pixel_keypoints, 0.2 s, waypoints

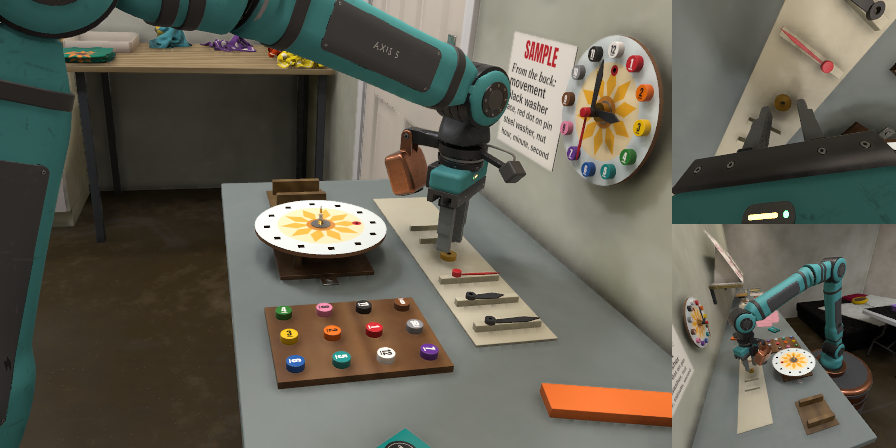R 175 22 906, -5 91 41, -55 31 -77, 36. Base. Camera 414, 5 -91 -41

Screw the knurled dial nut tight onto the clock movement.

R624411501620512501606530501 B500500500
